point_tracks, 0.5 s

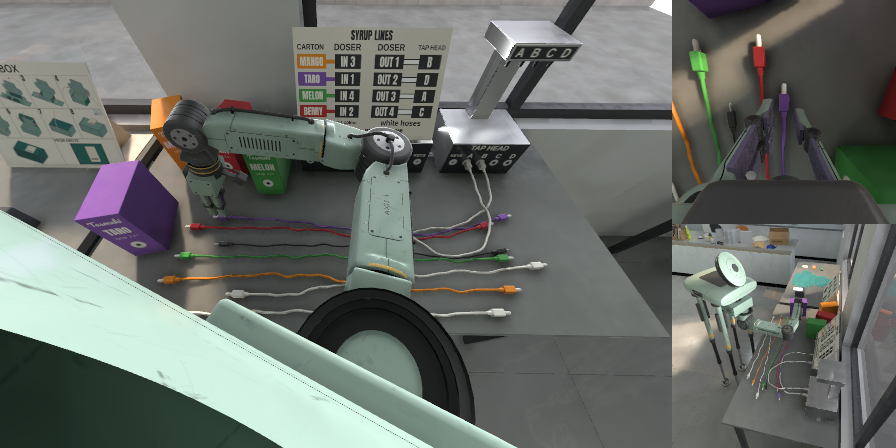R -318 -50 614, -21 52 83, 3 -84 54, 25. Base. Head 24 57. Camera 550, 0 -55 -84
0: (207.6, 173.9, 0.515)
1: (216.3, 211.5, 0.602)
2: (221.4, 198.3, 0.626)
base: (0.000, 0.000, 0.000)
head: (0.419, 0.993)

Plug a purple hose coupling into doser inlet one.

0: (211.6, 178.9, 0.530)
1: (219.5, 214.8, 0.617)
2: (224.4, 201.8, 0.641)
head: (0.421, 0.991)
